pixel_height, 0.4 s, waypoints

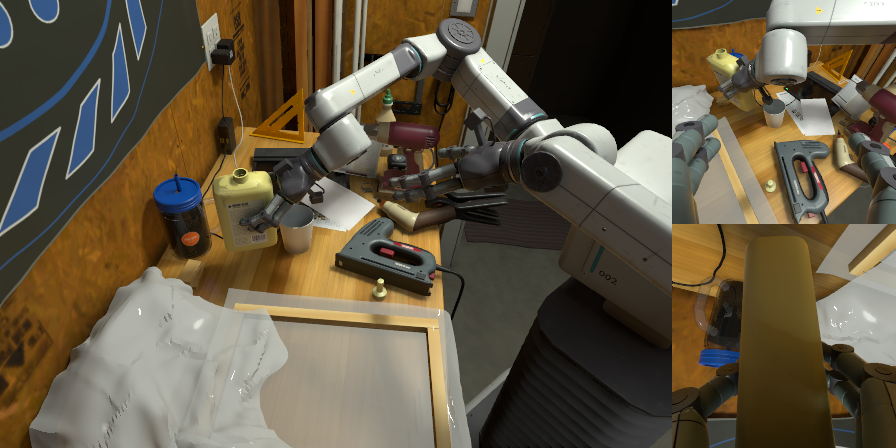R -159 579 687, -79 59 -15, 26 11 -96, 47, tips 0 -34 145, 12 30 147, -12 30 147. L 151 427 617, -65 50 57, 66 0 75, 118, tips 0 68 146, 12 -67 147, -12 -67 147. Camera 754, 1 66 75, 100 -2 0

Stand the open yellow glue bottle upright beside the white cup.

R254239098488509501485t500539484i500468489m500468489 L423169328500500500501t500501500i500500500m500500500
